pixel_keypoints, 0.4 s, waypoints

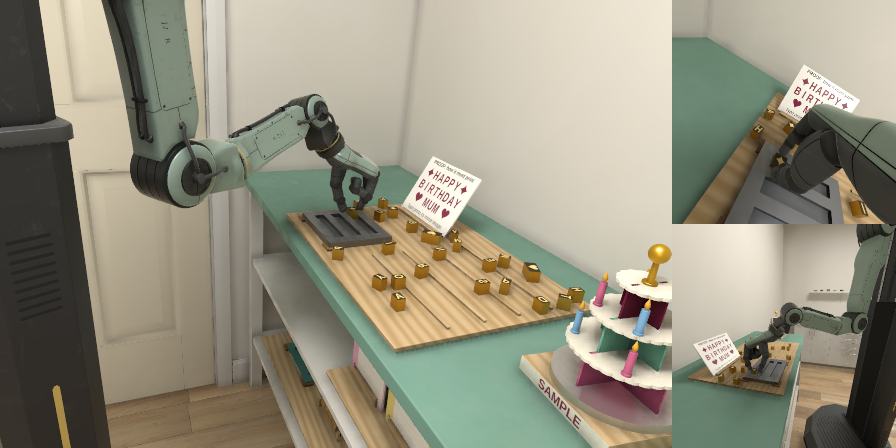R 38 -46 1182, -6 87 50, 94 -12 32, 12, tips 20 35 149, 21 78 150, 8 54 75, -13 52 67. Base. Camera 452, 6 -92 -38

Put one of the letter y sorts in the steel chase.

R539385468528457476538456473t500499500i500501500m500498509r500496508 B500500500
